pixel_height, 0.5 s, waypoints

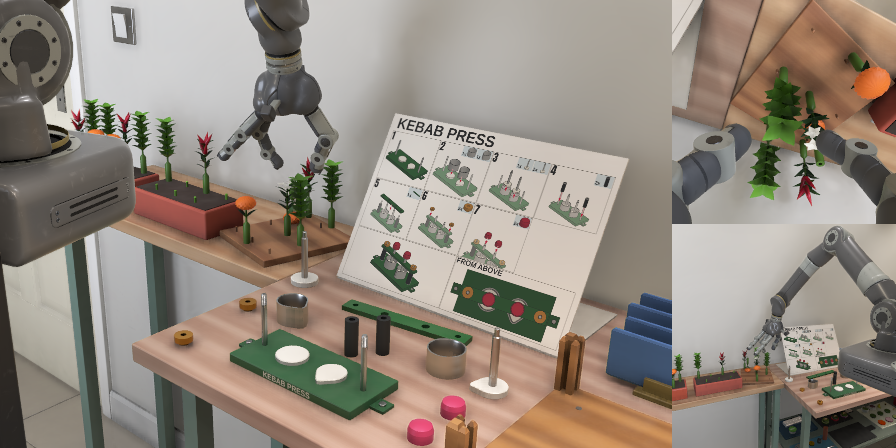R -66 400 1419, 9 96 25, -94 0 35, 51, tips 0 -38 176, 30 125 157, 0 36 178, -30 124 158. Camera 583, 0 34 94, 100 -1 0

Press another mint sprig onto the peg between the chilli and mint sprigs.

R297163171499500500501t500500500i500500500m500500500r500502499
